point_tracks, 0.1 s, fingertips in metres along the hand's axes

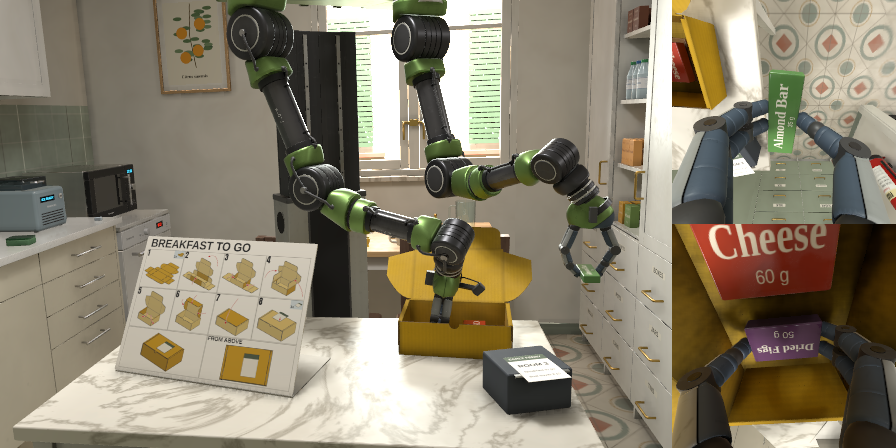R 232 240 1351, -12 97 21, -23 18 -96, 70, tips 0 -43 145, 12 44 147, -12 44 147. L 524 93 1233, 2 99 13, 97 1 -24, 27, tips 0 21 145, 12 -23 146, -12 -23 146. Base. Camera 1381, -4 -98 -18
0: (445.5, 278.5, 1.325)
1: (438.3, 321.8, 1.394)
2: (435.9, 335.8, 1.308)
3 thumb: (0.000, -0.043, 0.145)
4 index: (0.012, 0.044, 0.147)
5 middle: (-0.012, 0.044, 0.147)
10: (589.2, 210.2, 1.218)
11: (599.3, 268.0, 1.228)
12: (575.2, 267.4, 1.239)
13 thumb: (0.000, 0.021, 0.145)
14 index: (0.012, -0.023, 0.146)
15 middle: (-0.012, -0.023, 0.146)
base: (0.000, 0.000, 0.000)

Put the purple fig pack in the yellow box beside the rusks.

0: (445.5, 282.5, 1.327)
1: (438.3, 326.8, 1.389)
2: (436.3, 338.6, 1.317)
3 thumb: (0.000, -0.027, 0.143)
4 index: (0.012, 0.030, 0.146)
5 middle: (-0.012, 0.030, 0.146)
10: (589.2, 210.2, 1.218)
11: (595.5, 267.9, 1.230)
12: (578.9, 267.4, 1.238)
13 thumb: (0.000, 0.008, 0.141)
14 index: (0.012, -0.011, 0.143)
15 middle: (-0.012, -0.010, 0.142)
